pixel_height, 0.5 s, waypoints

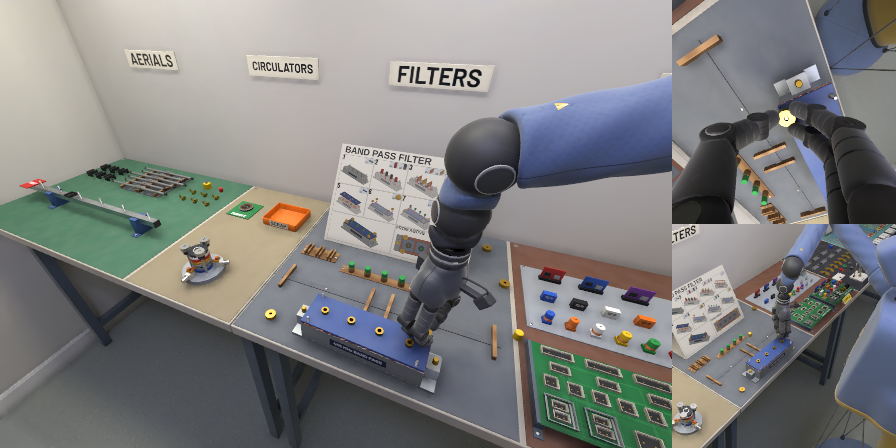R 175 491 360, -1 100 1, -81 0 -59, 11, tips 0 -17 176, 15 16 177, -15 16 177. Camera 577, 0 57 82, 100 0 0

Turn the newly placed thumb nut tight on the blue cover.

R426326087500526500506t500497500i500503500m500502500
